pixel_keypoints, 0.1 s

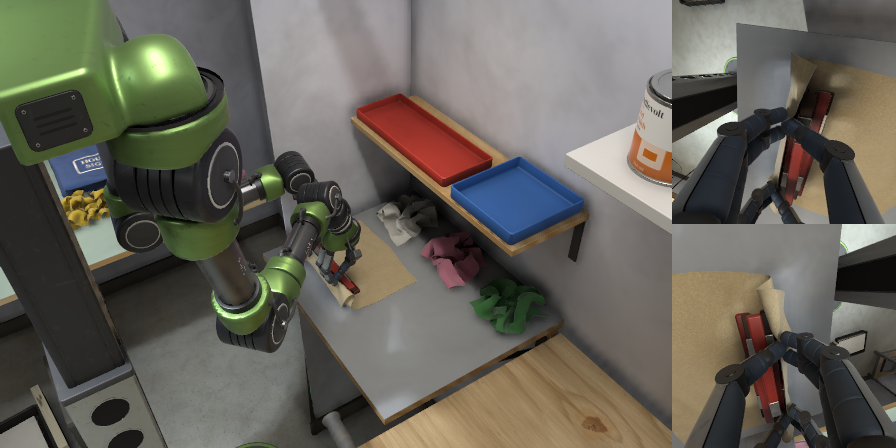R -4 122 1488, -14 83 54, -85 18 -50, 0, tips 0 -6 146, 12 5 147, -12 5 147. L -66 58 1572, -14 83 54, 82 -20 53, 0, tips 0 6 145, 12 -5 147, -12 -4 146. Base. Camera 1997, -7 -76 -64

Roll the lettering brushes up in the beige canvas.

R508512501502575500495578500t500518491i500486493m500486493 L480470502476531501470533501t500484492i500512494m500512495 B500500500
